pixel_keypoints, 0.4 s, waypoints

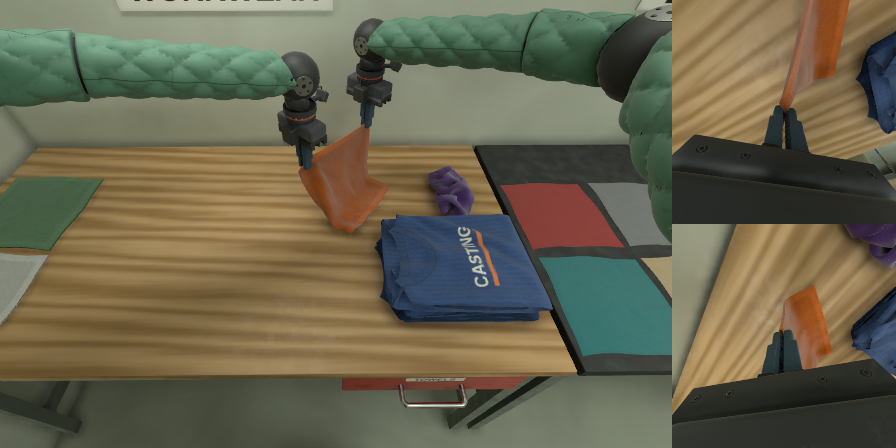R 84 -280 905, 0 66 75, 75 50 -43, 3. L -74 -148 792, 1 65 76, 71 53 -46, 6. Base. Head 0 48. Camera 1502, 0 -66 -75

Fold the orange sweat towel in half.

R519265440516334444520336449 L456333405467411414456403416 B500500500
